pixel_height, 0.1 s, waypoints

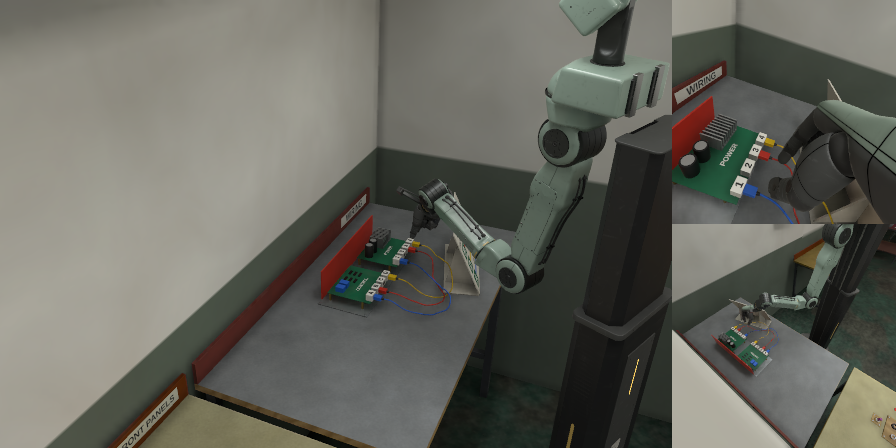R 253 1045 1874, -30 94 17, 49 0 87, 10, tips 19 35 148, 21 77 150, 8 52 90, -13 48 80. Base. Camera 1221, 0 48 88, 100 1 0

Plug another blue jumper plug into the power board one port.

done
